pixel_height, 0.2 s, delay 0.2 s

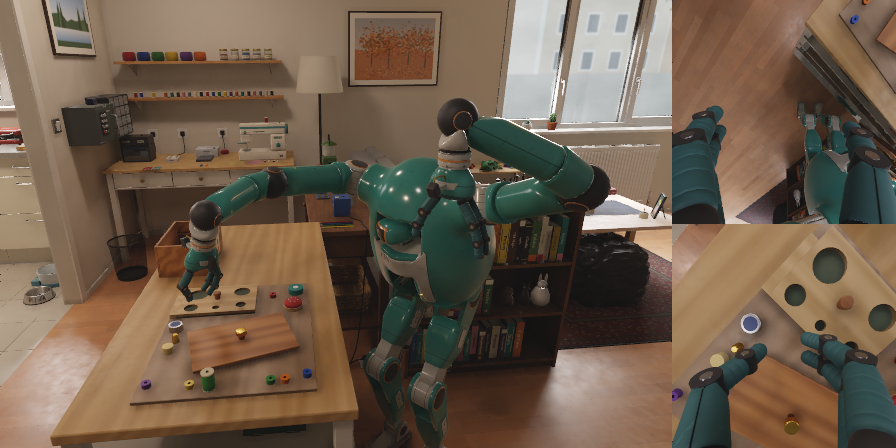R -363 556 1014, -23 96 16, 59 1 81, 37, tips 0 -28 146, 12 26 147, -12 26 146. L 219 327 805, 0 100 0, -71 0 70, 126, tips 0 75 145, 12 -74 147, -12 -74 147. Base. Camera 662, 0 34 94, 100 1 0

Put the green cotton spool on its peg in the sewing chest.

R198299093500500501499t500499500i500500500m500500500 L446238335 B500500500
